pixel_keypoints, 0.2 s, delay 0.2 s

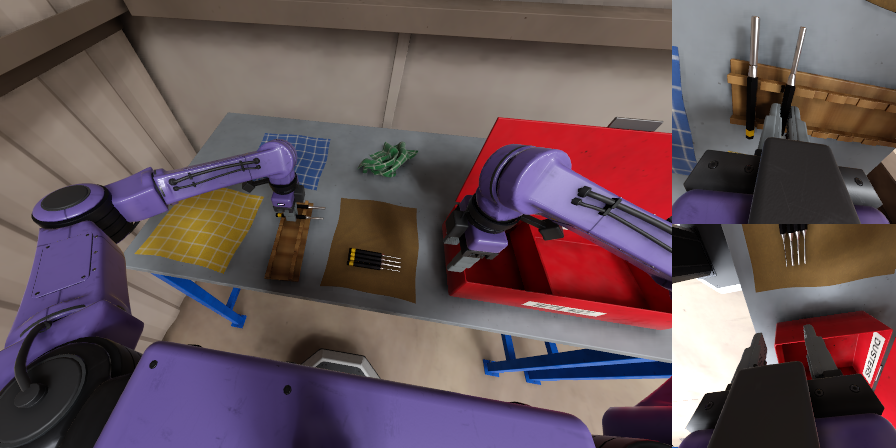R 237 57 479, 0 56 83, 13 -82 55, 50. L -130 -28 701, 0 56 83, -10 83 -56, 12. Base. Head 9 56. Camera 600, 0 -56 -83

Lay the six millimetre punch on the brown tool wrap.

R647490499619563503614521496 L453437453459487463461477456 B500500500 E500499
